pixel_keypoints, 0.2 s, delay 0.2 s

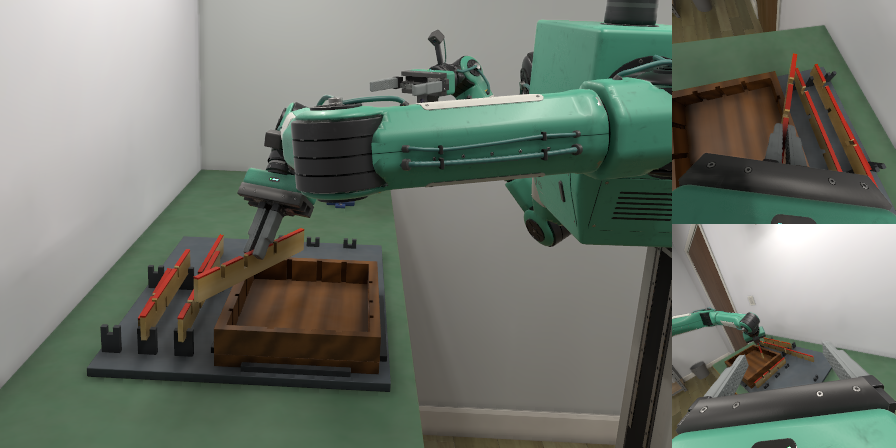R 122 -277 1553, -75 23 -62, -66 -19 72, 110. L -120 38 1144, -33 90 -30, -88 -18 45, 6. Base. Camera 510, 4 -96 -29

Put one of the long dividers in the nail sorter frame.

R598286500582299500536293500 L451431507428537498442539505 B500500500
